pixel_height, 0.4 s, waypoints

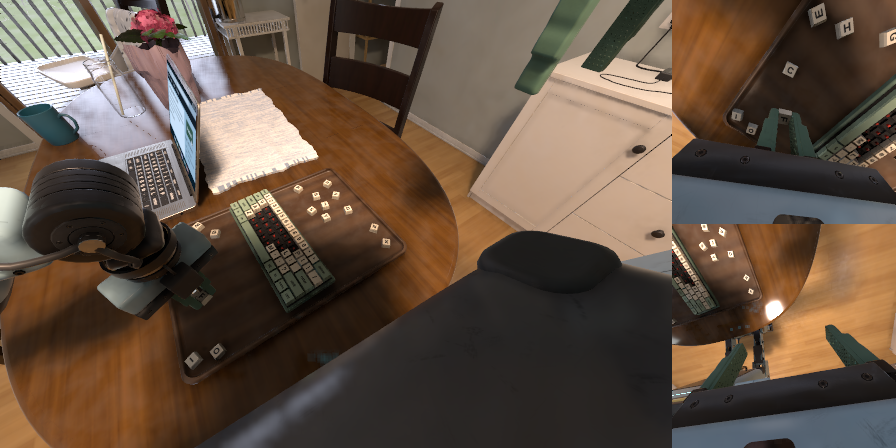R 238 83 266, 0 100 0, 88 0 48, 110. L -221 361 131, -1 100 -1, 50 1 86, 17. Base. Camera 428, 0 79 61, 100 0 0

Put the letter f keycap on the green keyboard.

R569065346 L242239069500531500494 B500500500
